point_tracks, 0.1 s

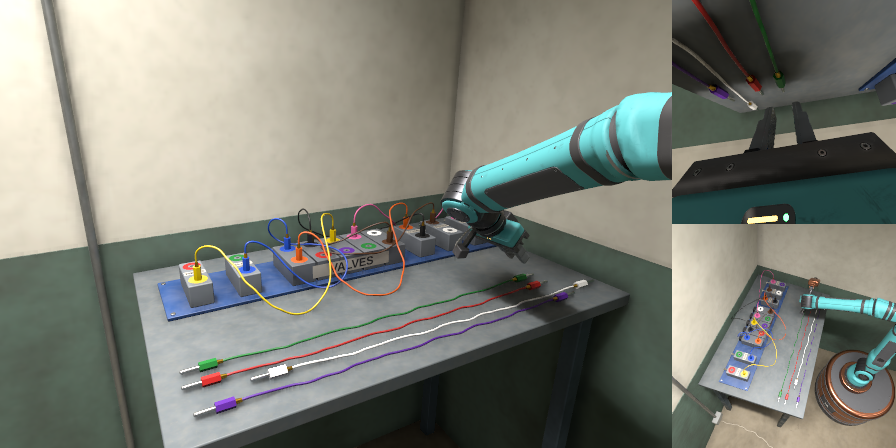R 402 68 989, 65 55 53, -48 -25 84, 24. Base. Camera 452, 0 -95 -32
0: (491.0, 224.3, 0.925)
1: (524.4, 256.8, 0.970)
2: (508.1, 250.7, 1.007)
base: (0.000, 0.000, 0.000)

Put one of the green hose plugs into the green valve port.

0: (490.7, 229.0, 0.931)
1: (524.5, 261.2, 0.975)
2: (509.0, 254.3, 1.012)
